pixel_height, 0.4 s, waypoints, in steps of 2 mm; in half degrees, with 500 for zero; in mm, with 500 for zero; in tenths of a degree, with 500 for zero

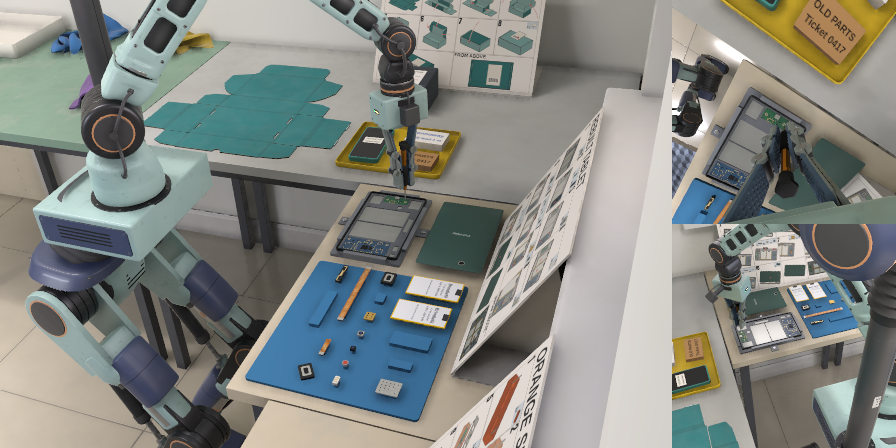R 73 795 1300, 3 100 -7, 89 0 45, 11. Base. Camera 1642, -4 57 82, 100 8 0

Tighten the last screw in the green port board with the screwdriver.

R402176424500432500495
